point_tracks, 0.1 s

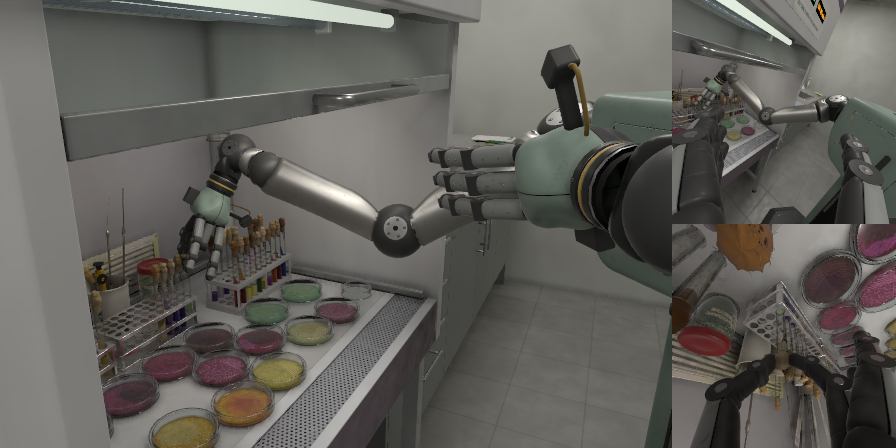R -301 66 1062, -45 89 -2, 56 26 -79, 10, tips 0 -16 144, 23 82 144, 0 12 146, -23 82 144. L 175 -61 504, -8 -23 97, 96 -27 1, 126, tips 0 76 145, 23 -74 147, 0 -74 147, -23 -74 147. Camera 1357, 0 -95 -30
0: (211.6, 202.3, 1.065)
1: (182.0, 253.6, 1.074)
2: (187.2, 258.2, 1.050)
3: (0.000, -0.016, 0.144)
4: (0.023, 0.082, 0.144)
5: (0.000, 0.012, 0.146)
6: (-0.023, 0.082, 0.144)
10: (587.6, 177.6, 0.387)
11: (593.1, 138.3, 0.505)
12: (445.4, 178.9, 0.503)
13: (0.000, 0.076, 0.145)
14: (0.023, -0.074, 0.147)
15: (0.000, -0.074, 0.147)
16: (-0.023, -0.074, 0.147)

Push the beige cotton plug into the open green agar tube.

0: (212.0, 202.8, 1.066)
1: (183.1, 254.7, 1.071)
2: (186.5, 257.8, 1.055)
3: (0.000, -0.010, 0.142)
5: (0.000, 0.001, 0.142)
10: (587.2, 177.8, 0.387)
11: (592.8, 138.5, 0.504)
12: (445.1, 179.1, 0.502)
